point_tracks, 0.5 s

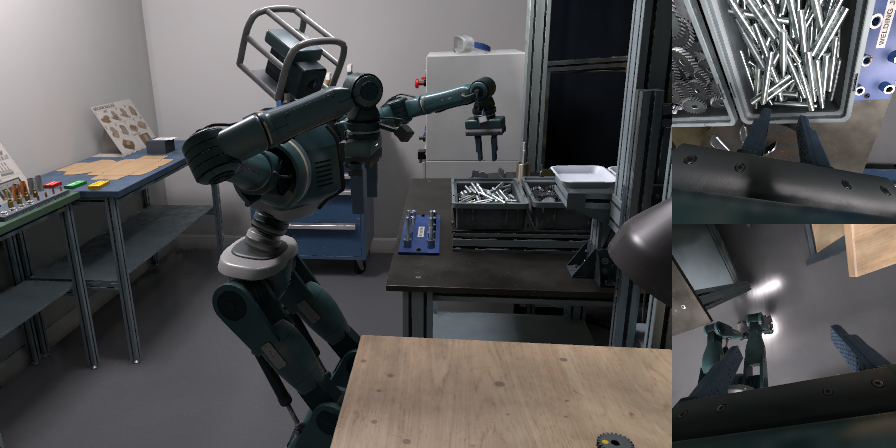R 57 -49 1175, 4 95 30, -27 30 -91, 110. L 464 -207 1849, 16 91 38, -87 -5 49, 32. Base. Camera 1410, -4 -95 -30
0: (362.8, 136.6, 1.139)
1: (371.6, 189.6, 1.235)
2: (356.4, 207.2, 1.116)
10: (483.7, 117.3, 1.803)
11: (477.9, 155.6, 1.862)
12: (494.9, 155.6, 1.836)
base: (0.000, 0.000, 0.000)

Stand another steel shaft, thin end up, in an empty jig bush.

0: (362.8, 136.6, 1.139)
1: (371.6, 189.6, 1.235)
2: (356.3, 207.2, 1.116)
10: (481.8, 122.1, 1.798)
11: (481.1, 160.2, 1.853)
12: (494.0, 159.2, 1.833)
